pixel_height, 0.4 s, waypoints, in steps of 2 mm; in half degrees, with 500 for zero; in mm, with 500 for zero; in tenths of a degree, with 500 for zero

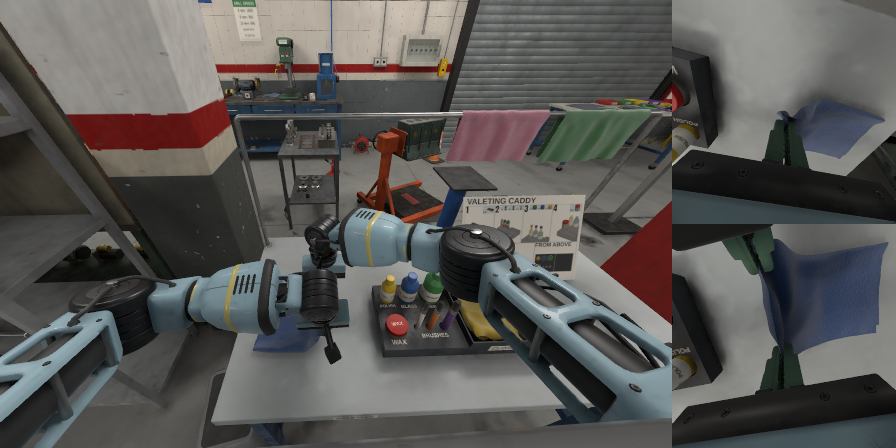R -34 553 392, -2 100 -9, -100 -2 -5, 4. L -27 550 284, 2 98 22, -100 3 -5, 4. Base. Camera 1454, 0 62 79, 100 0 0

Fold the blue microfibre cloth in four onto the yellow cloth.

R321277479499500511500 L320314481501500489499 B500500500
